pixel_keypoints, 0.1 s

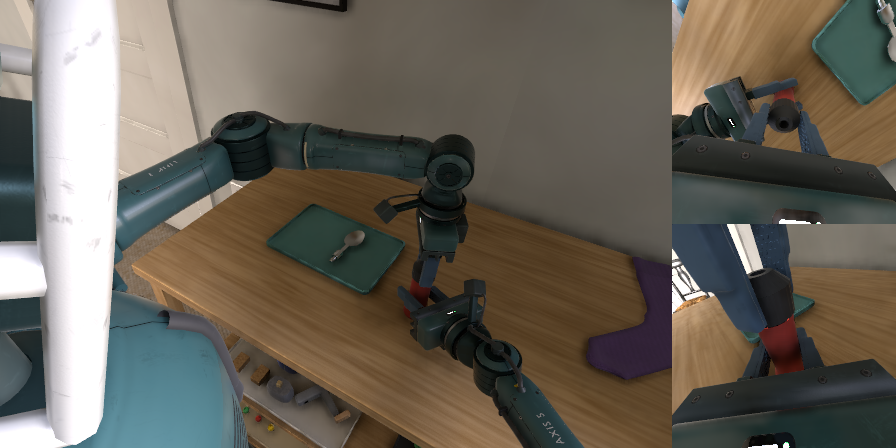R 143 121 721, -39 -38 84, 92 -24 32, 35. L 151 77 666, -2 77 64, 8 -63 77, 39. Base. Camera 593, 2 -77 -64

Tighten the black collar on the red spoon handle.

R617657499565604503586592498 L601483501587559479589572524 B500500500
